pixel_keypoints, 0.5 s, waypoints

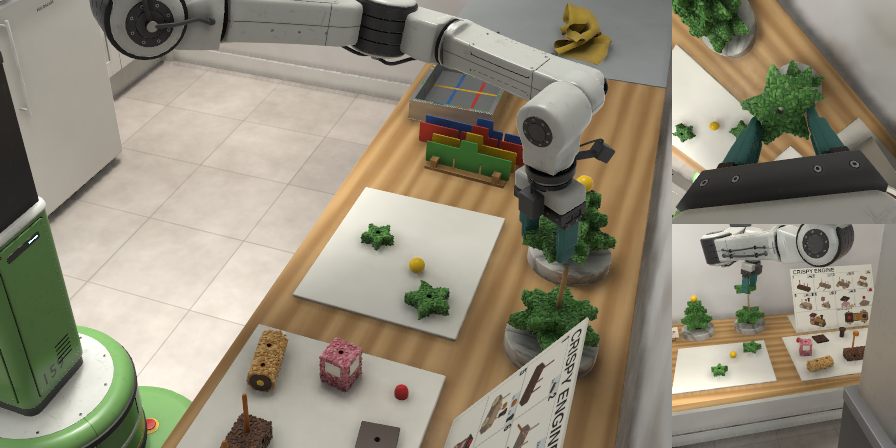R 319 24 1231, 14 73 66, 55 50 -67, 62. Base. Camera 971, 0 -80 -60

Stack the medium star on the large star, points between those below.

R724462493703532492741572494 B500500500
